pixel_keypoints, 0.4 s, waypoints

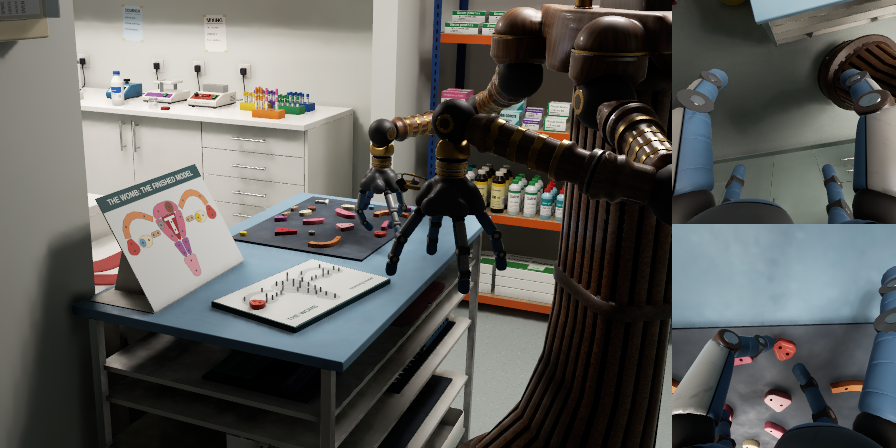R 135 1 2545, 0 96 29, -95 8 -29, 45, tips 0 -32 179, 146 0 157, 0 33 179, -145 0 158. L 215 80 1626, -1 96 28, -16 -28 95, 195, tips 0 110 179, 110 0 179, 0 -110 179, -110 0 179. Base. Camera 774, 1 -96 -29

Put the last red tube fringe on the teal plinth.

R544451502551506502534509503t500500500i500500501m500500500r501500501 L612471500 B500500500
